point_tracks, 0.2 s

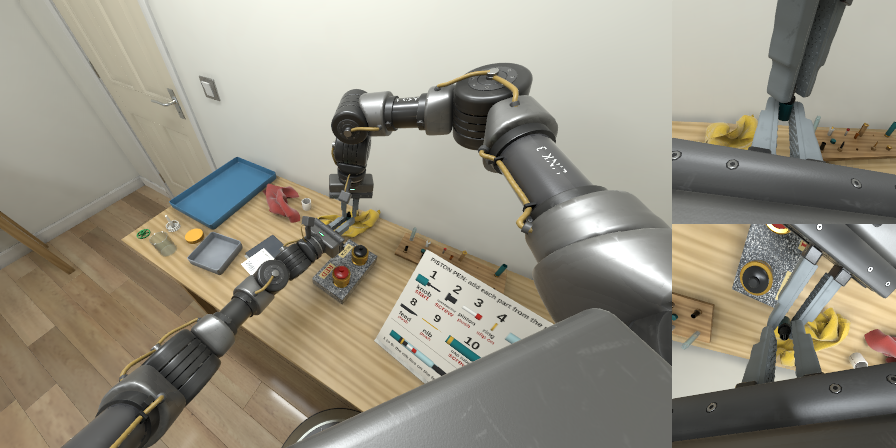R 38 -34 737, 0 66 75, -100 1 -1, 18. L 36 -12 759, 70 -53 48, 71 52 -47, 12. Base. Head -20 48. Camera 750, 0 -67 -74
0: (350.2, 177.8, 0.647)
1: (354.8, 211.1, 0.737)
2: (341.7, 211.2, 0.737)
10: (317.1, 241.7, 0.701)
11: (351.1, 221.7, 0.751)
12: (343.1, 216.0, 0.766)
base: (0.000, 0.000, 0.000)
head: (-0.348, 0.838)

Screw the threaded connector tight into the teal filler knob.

0: (350.0, 177.8, 0.648)
1: (355.8, 210.9, 0.738)
2: (340.7, 211.3, 0.737)
10: (317.2, 241.6, 0.701)
11: (349.7, 220.6, 0.754)
12: (344.6, 217.0, 0.764)
